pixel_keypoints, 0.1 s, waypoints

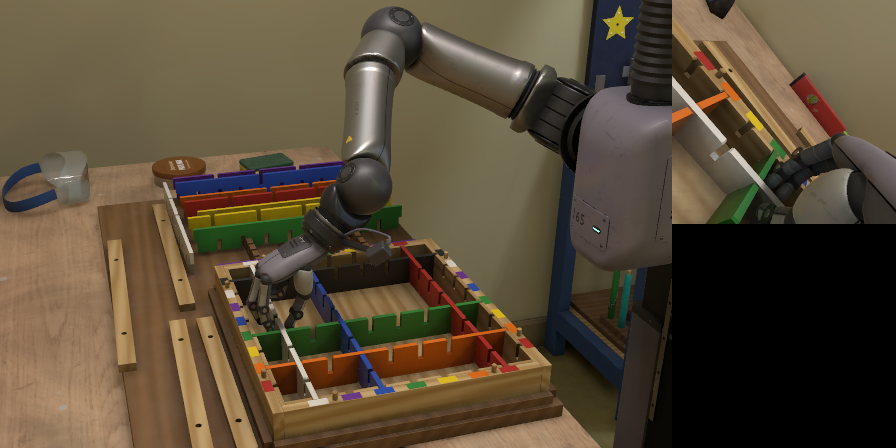R -70 124 1139, -9 92 37, -95 3 -30, 12, tips 12 27 104, 20 52 106, 5 51 105, -8 33 55. Base. Camera 636, 0 -92 -40

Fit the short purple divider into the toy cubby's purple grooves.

R455459510461588510438594506t500500500i500499500m500500500r500500500 B500500500
